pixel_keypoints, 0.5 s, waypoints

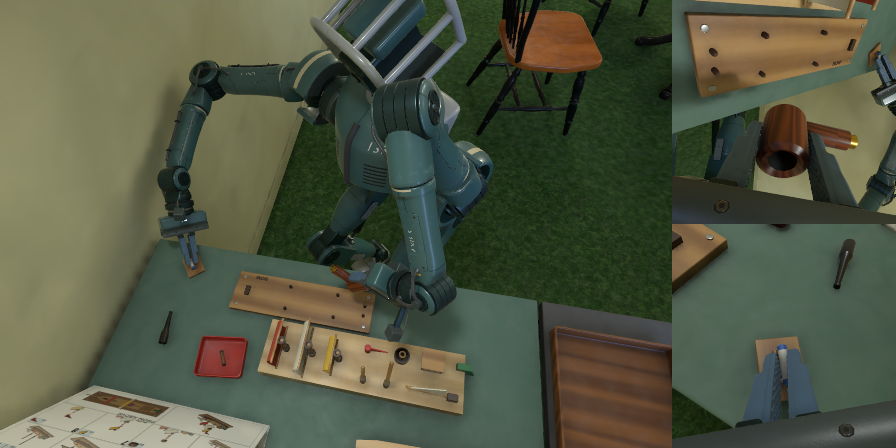R -378 92 1068, 13 97 21, -84 22 -50, 8. L 58 124 871, -51 4 86, -75 -51 -42, 40. Base. Camera 962, -5 -53 -85

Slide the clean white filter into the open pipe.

R346483496359549494351551498 L562593500518578502534593498 B500500500
